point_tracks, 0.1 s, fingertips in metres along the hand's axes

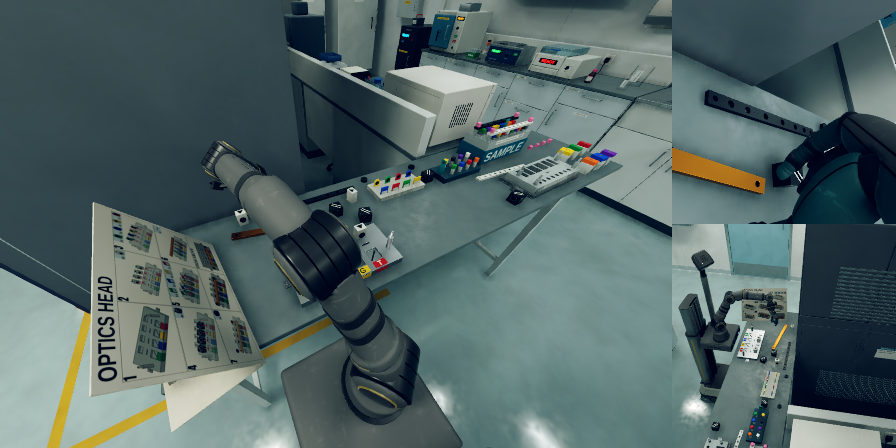R -166 -59 646, 21 74 64, 30 -67 67, 25, tips 13 13 104, 13 65 105, 5 37 63. Base. Camera 583, 0 -70 -72
0: (259.9, 164.9, 0.569)
1: (273.7, 207.4, 0.631)
2: (281.1, 197.8, 0.661)
3 thumb: (0.013, 0.013, 0.104)
4 index: (0.013, 0.065, 0.105)
5 middle: (0.005, 0.037, 0.063)
base: (0.000, 0.000, 0.000)

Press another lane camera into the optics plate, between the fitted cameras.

0: (244.2, 161.6, 0.578)
1: (259.5, 202.9, 0.646)
2: (264.5, 193.2, 0.677)
4 index: (0.013, 0.066, 0.105)
5 middle: (0.005, 0.037, 0.062)
